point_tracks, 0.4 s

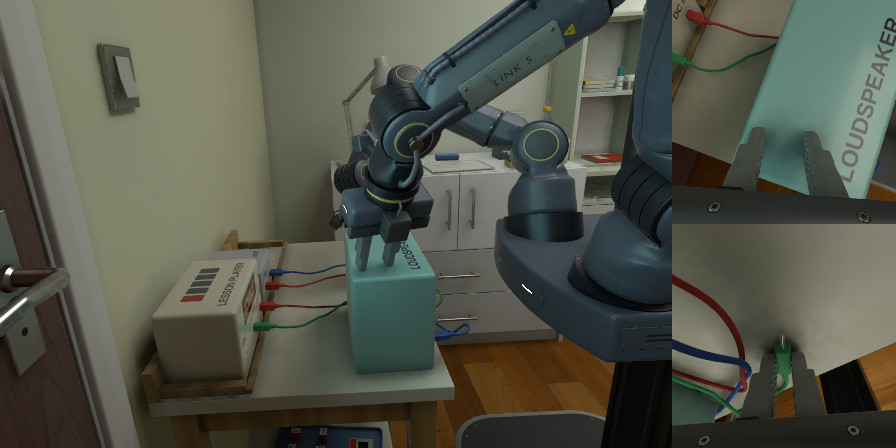R 117 112 939, 35 93 13, 48 -30 83, 12. L 57 51 637, -8 73 67, 95 -14 27, 31. Base. Camera 1176, -5 -95 -31
0: (370.7, 223.3, 0.923)
1: (386.6, 278.3, 0.925)
2: (392.3, 272.4, 0.952)
10: (387.6, 193.7, 0.556)
11: (390.2, 255.2, 0.644)
12: (357.5, 260.9, 0.630)
base: (0.000, 0.000, 0.000)

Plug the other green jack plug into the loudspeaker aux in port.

0: (370.6, 223.5, 0.923)
1: (385.2, 279.8, 0.920)
2: (393.3, 271.3, 0.958)
10: (387.1, 205.9, 0.563)
11: (390.4, 265.7, 0.650)
12: (357.4, 271.6, 0.636)
